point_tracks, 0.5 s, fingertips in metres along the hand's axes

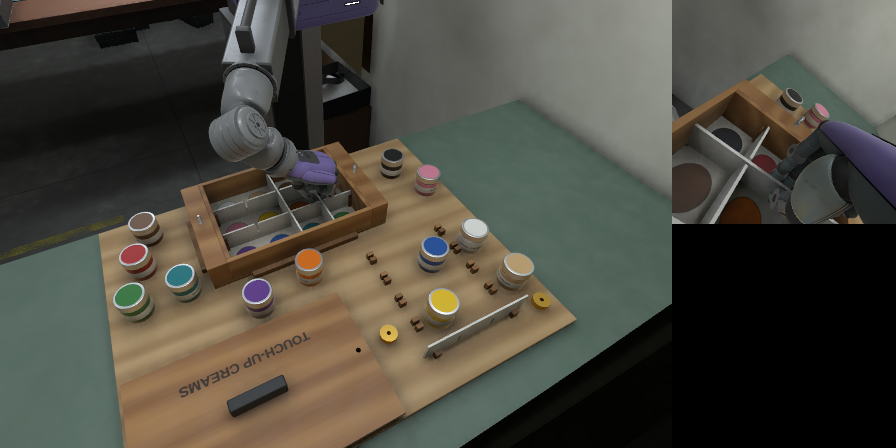R -37 -56 751, 4 62 78, 91 -36 23, 2, tips 15 39 122, 24 55 121, 7 56 123, -8 29 65, -17 31 57. Base. Camera 1384, 0 -66 -75
0: (310.3, 146.3, 0.657)
1: (311.0, 196.1, 0.749)
2: (321.2, 192.3, 0.754)
3 thumb: (0.015, 0.039, 0.122)
4 index: (0.024, 0.055, 0.121)
5 middle: (0.007, 0.056, 0.123)
6 ring: (-0.008, 0.029, 0.065)
7 little: (-0.017, 0.031, 0.057)
base: (0.000, 0.000, 0.000)

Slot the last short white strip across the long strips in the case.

0: (309.8, 137.3, 0.643)
1: (308.2, 190.0, 0.733)
2: (323.4, 184.5, 0.741)
3 thumb: (0.015, 0.034, 0.122)
4 index: (0.024, 0.062, 0.123)
5 middle: (0.006, 0.061, 0.123)
6 ring: (-0.009, 0.030, 0.075)
7 little: (-0.017, 0.031, 0.066)
